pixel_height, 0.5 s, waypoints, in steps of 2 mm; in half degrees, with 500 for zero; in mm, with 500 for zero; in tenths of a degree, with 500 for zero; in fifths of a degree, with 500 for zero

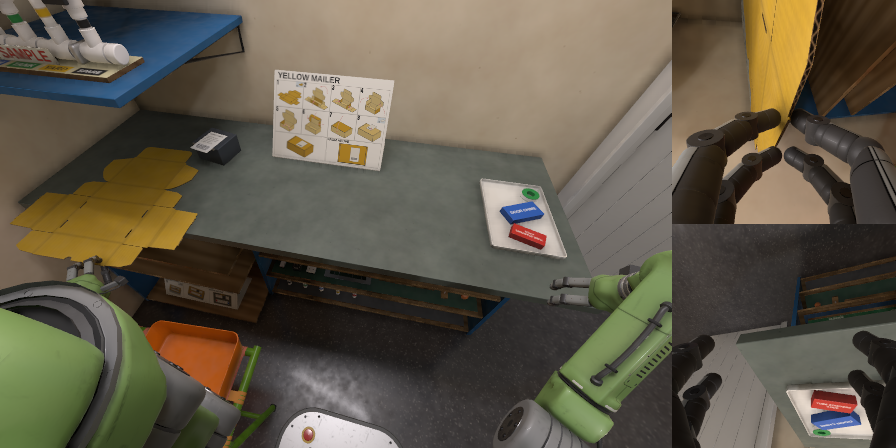R 538 561 247, 27 93 26, -88 13 45, 112, tips 18 -64 147, 18 64 147, -18 65 147, -18 -65 147. L -670 668 404, -49 26 83, 13 96 -23, 6, tips 19 12 147, 18 -10 147, -18 -9 148, -18 8 148. Base. Head 14 50. Camera 1468, 0 77 64, 100 0 0

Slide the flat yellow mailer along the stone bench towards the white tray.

R590305453t500499500i500500500m500499500r500501500 L115271400489464489522t500510499i500488500m500486499r500514499 B500500500 E499500
